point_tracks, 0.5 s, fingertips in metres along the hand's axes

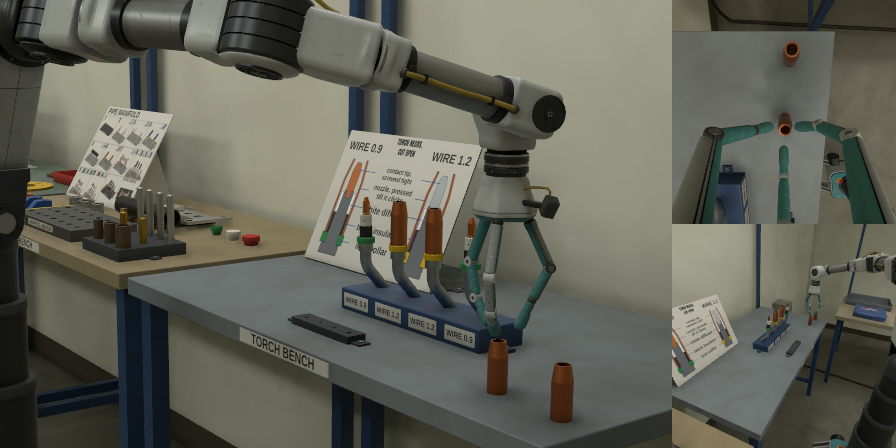R 224 134 1511, -1 99 17, -99 1 -10, 37, tips 0 -25 200, 21 13 200, -22 12 199. Base. Camera 482, 1 -99 -17
0: (502.9, 234.6, 1.490)
1: (520.4, 321.0, 1.514)
2: (479.4, 321.7, 1.508)
3 thumb: (0.000, -0.025, 0.200)
4 index: (0.021, 0.013, 0.200)
5 middle: (-0.022, 0.012, 0.199)
base: (0.000, 0.000, 0.000)

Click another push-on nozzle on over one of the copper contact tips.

0: (501.0, 243.5, 1.491)
1: (518.7, 329.6, 1.514)
2: (477.5, 330.4, 1.509)
3 thumb: (0.000, -0.024, 0.200)
4 index: (0.022, 0.013, 0.200)
5 middle: (-0.021, 0.012, 0.199)
